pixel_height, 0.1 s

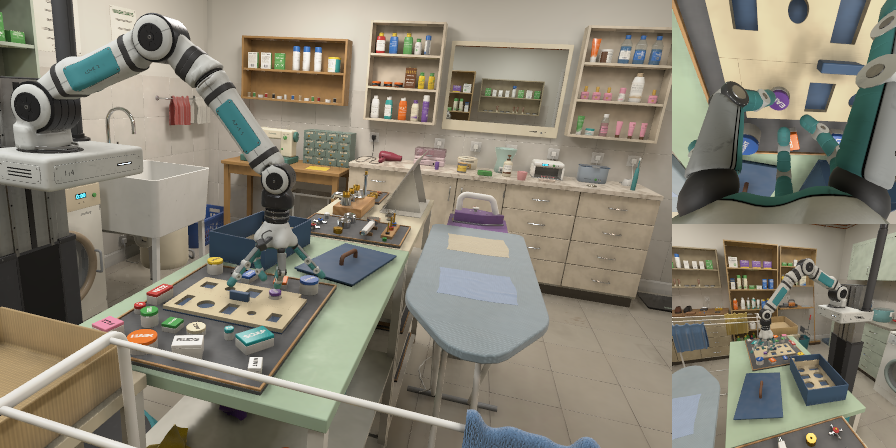R -125 451 1065, -2 100 -1, -41 0 91, 44, tips 0 -30 146, 113 -37 129, 17 24 147, -18 24 146, -113 -37 129. Base. Camera 519, 2 27 96, 100 -7 0

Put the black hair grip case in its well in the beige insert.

R264272069500520499519t500489500i500500501m506509500r494509500l500500500 B500500500
